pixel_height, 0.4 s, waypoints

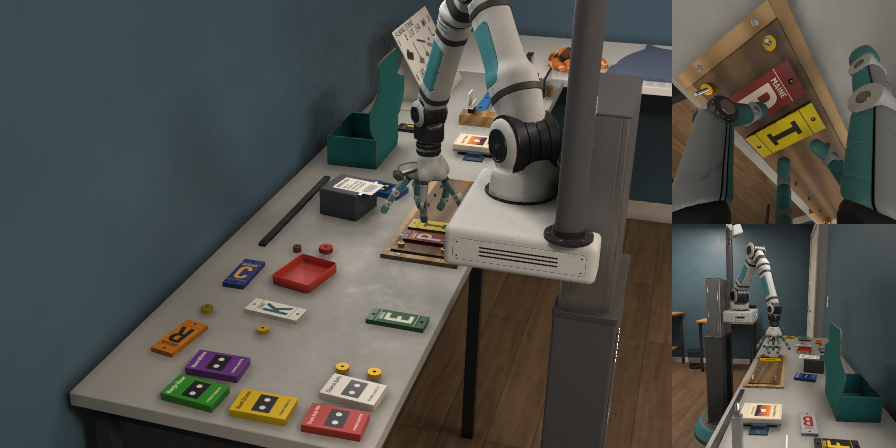R 216 998 2248, 1 100 0, 26 0 96, 68, tips 0 -43 147, 101 -33 139, 25 34 146, -25 33 147, -100 -32 139. Base. Camera 1078, 0 42 91, 100 1 0

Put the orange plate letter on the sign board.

R377224090500465501501t500500500i511496491m500501500r500501500l488496491 B500500500
